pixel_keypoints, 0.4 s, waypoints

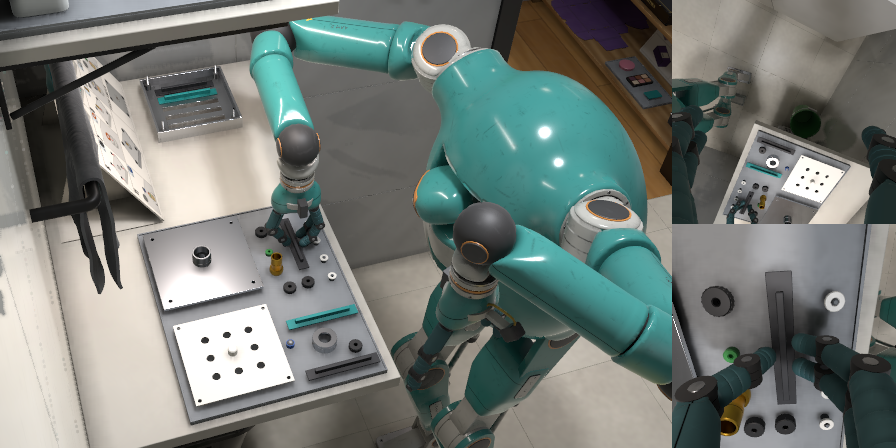R -77 25 1760, -6 67 74, 94 -20 26, 12, tips 0 -15 145, 12 14 146, -12 14 146. L 158 169 1259, -5 67 74, -76 45 -47, 126, tips 0 75 145, 12 -74 147, -12 -74 147. Base. Camera 1350, 6 -68 -74

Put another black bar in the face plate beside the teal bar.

R460452500452520501464517499t500505500i500496500m500495500 L631604500 B500500500
